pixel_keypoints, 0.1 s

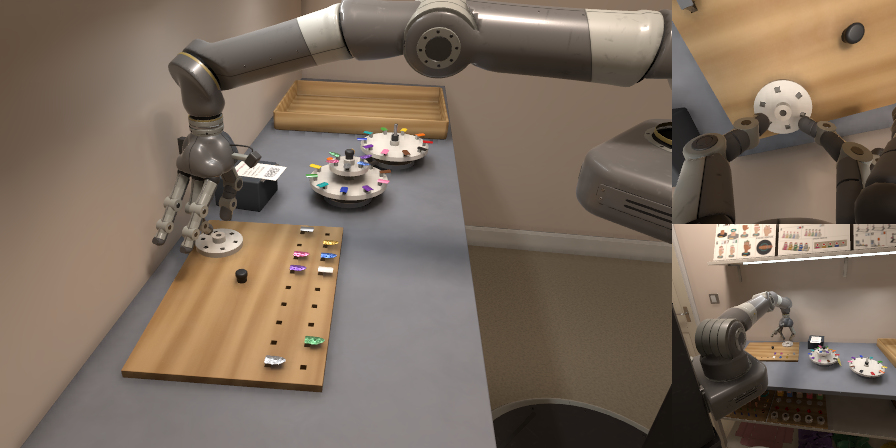R -231 -13 1017, -2 87 50, -42 44 -79, 36, tips 0 -31 176, 30 124 157, 0 28 178, -30 123 158. Base. Camera 580, 2 -87 -50

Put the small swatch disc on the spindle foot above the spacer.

R375414507390489507372508507t500501500i500500500m500500500r500502499 B500500500
